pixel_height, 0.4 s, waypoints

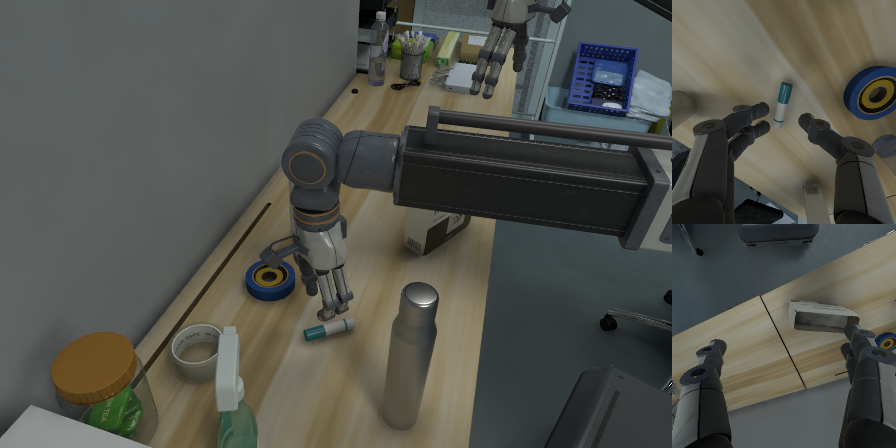R 291 324 867, 0 100 0, -62 0 -78, 126, tips 0 -75 146, 12 74 147, -12 74 147. L -8 545 546, 4 100 3, -53 0 85, 32, tips 0 25 146, 12 -24 146, -12 -23 147. Camera 628, 2 60 80, 100 -3 0

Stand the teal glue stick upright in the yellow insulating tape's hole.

R500074304500500500500 L318327018504520492501t500501500i500500500
